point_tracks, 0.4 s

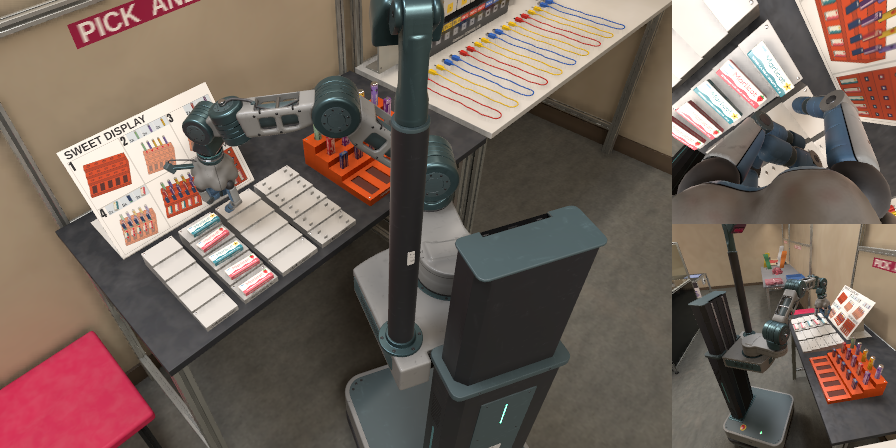R -288 -56 1358, -3 60 80, 59 -63 50, 0, tips 0 23 127, 28 0 157, 0 -18 94, -26 0 158. Base. Camera 1875, -6 -70 -71
0: (212.5, 167.5, 1.263)
1: (216.7, 202.9, 1.353)
2: (222.3, 198.0, 1.363)
3: (0.000, 0.023, 0.127)
4: (0.028, 0.000, 0.157)
5: (0.000, -0.018, 0.094)
6: (-0.026, 0.000, 0.158)
base: (0.000, 0.000, 0.000)

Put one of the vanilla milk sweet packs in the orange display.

0: (196.5, 170.9, 1.275)
1: (200.3, 208.9, 1.358)
2: (207.1, 205.0, 1.368)
3: (0.000, 0.028, 0.121)
4: (0.028, 0.000, 0.158)
5: (0.000, -0.023, 0.094)
